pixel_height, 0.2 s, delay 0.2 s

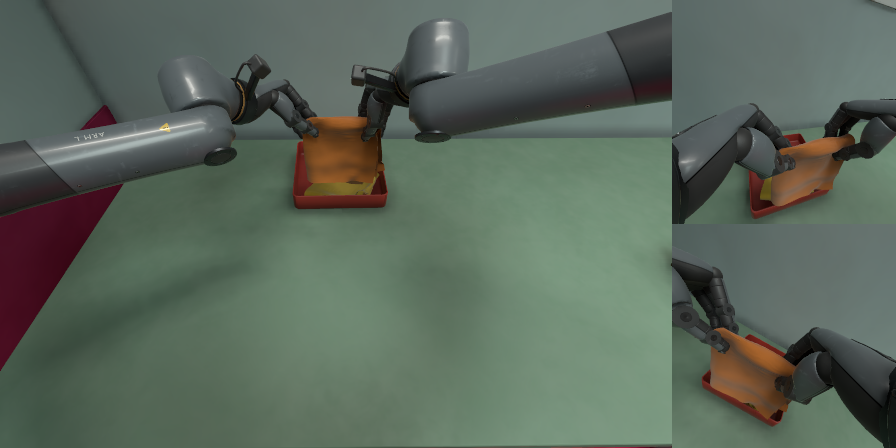R 56 330 521, -23 97 7, -6 -8 99, 1, tips 17 40 122, 24 56 124, 6 58 124, -13 52 121. L -45 314 521, 69 72 8, 3 8 -100, 0, tips 16 -34 125, 24 -50 125, 6 -50 126, -13 -48 121. Base. Head 0 49. Camera 537, 0 75 66, 100 0 0

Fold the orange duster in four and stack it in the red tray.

R362120208507500501499t501511496i499492497m500495498r500500500 L311113223506499502500t502477492i499513495m500507496r500500500 B500500500
